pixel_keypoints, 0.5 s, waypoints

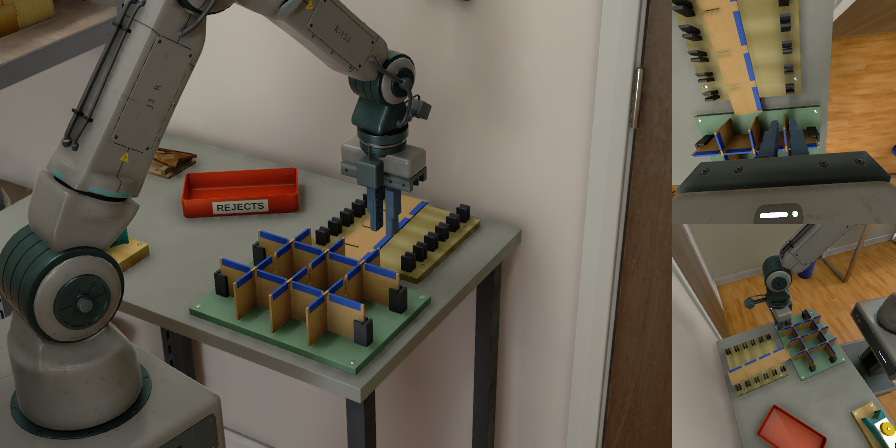R 68 -1 1581, 4 87 49, 83 25 -50, 14. Base. Camera 869, -4 -87 -49

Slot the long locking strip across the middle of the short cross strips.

R598340567588445565608453566 B500500500
